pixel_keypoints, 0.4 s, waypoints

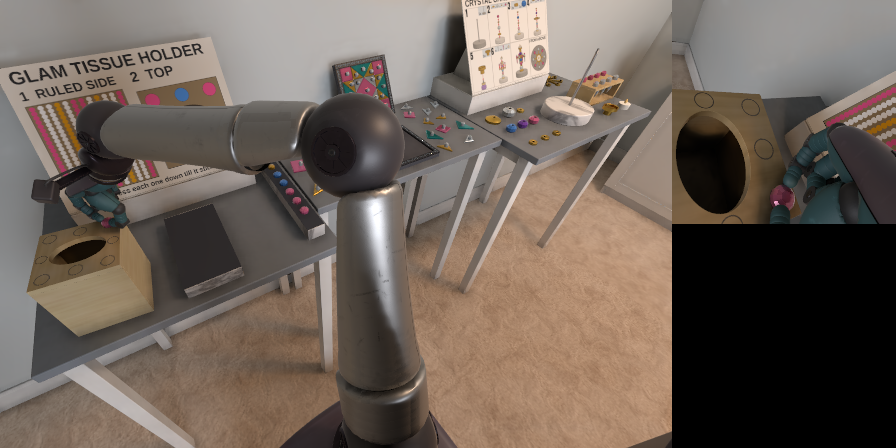R -418 0 614, 0 70 71, -94 -25 24, 8, tips 18 31 106, 18 63 108, 6 45 64, -10 42 58, -22 42 52. Base. Camera 579, 0 -71 -71

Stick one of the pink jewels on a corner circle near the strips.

R240421501280501502271497500t500501500i500499500m500500500r500499501l500500500 B500500500
